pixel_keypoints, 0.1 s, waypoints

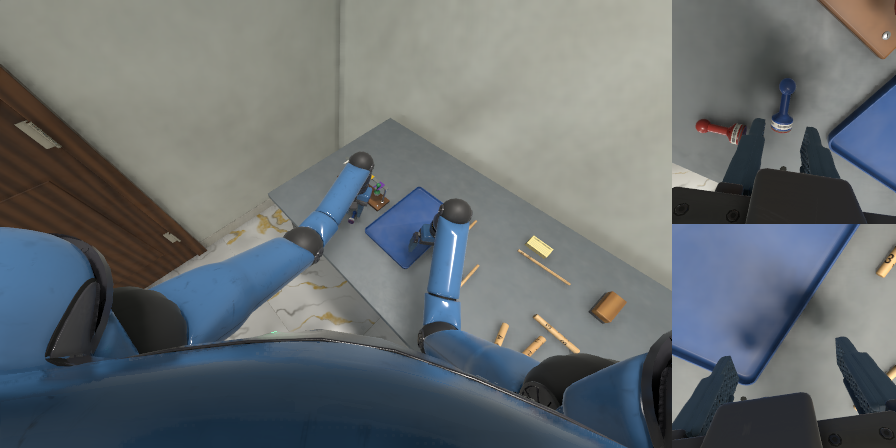R 310 86 797, 0 52 86, 99 12 -7, 94. L 67 -50 884, -4 59 81, 92 33 -20, 36. Camera 1576, 0 -52 -86

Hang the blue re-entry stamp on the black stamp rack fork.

R602511500 L520445507522484501509477500
